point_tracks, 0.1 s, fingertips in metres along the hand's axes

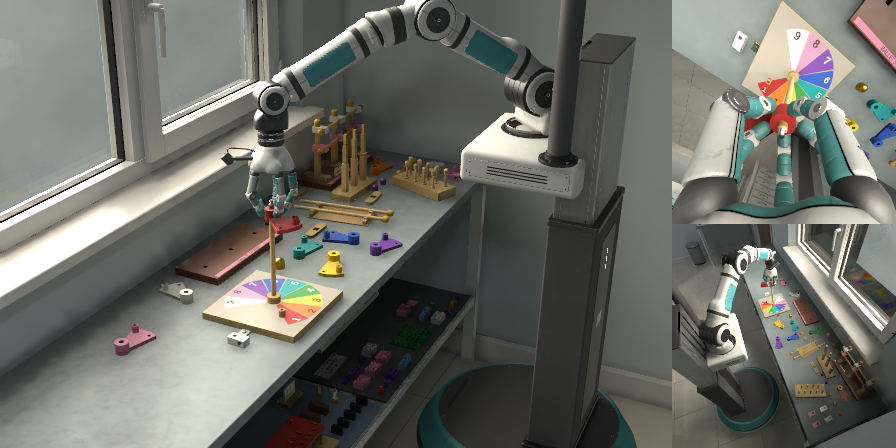R -146 -35 2209, -1 95 30, 73 -20 66, 34, tips 0 -29 146, 20 -7 147, 15 21 147, -12 17 147, -26 -6 147. Base. Camera 1865, 0 -91 -41
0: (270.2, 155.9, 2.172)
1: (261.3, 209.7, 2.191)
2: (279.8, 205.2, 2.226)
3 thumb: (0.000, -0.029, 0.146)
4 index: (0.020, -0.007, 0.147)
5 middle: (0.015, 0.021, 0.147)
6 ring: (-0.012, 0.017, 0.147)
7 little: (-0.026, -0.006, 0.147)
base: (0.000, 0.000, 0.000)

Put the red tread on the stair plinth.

0: (272.2, 159.8, 2.195)
1: (262.4, 213.3, 2.197)
2: (279.3, 211.5, 2.232)
4 index: (0.014, -0.004, 0.145)
6 ring: (-0.008, 0.012, 0.145)
